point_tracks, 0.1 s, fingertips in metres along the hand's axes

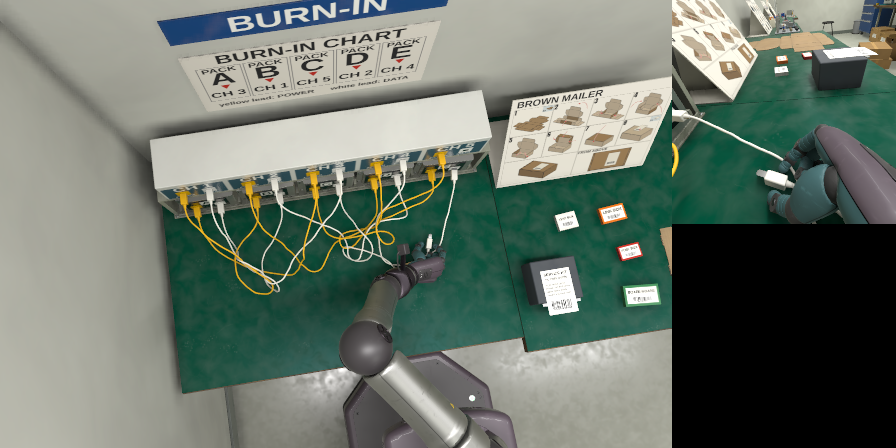R 251 61 1583, 9 -50 86, 99 13 -2, 13, tips 15 27 124, 15 66 125, 6 44 74, -10 41 66, -21 40 59. Base. Camera 1581, 0 -19 -98
0: (430.1, 270.6, 1.479)
1: (421.7, 244.6, 1.583)
2: (433.7, 246.2, 1.582)
3 thumb: (0.015, 0.027, 0.124)
4 index: (0.015, 0.066, 0.125)
5 middle: (0.006, 0.044, 0.074)
6 ring: (-0.010, 0.041, 0.066)
7 little: (-0.021, 0.040, 0.059)
base: (0.000, 0.000, 0.000)

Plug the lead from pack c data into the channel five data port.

0: (429.1, 272.2, 1.481)
1: (422.9, 244.9, 1.582)
2: (432.6, 246.5, 1.581)
3 thumb: (0.015, 0.032, 0.124)
4 index: (0.015, 0.063, 0.125)
5 middle: (0.006, 0.043, 0.074)
6 ring: (-0.010, 0.041, 0.065)
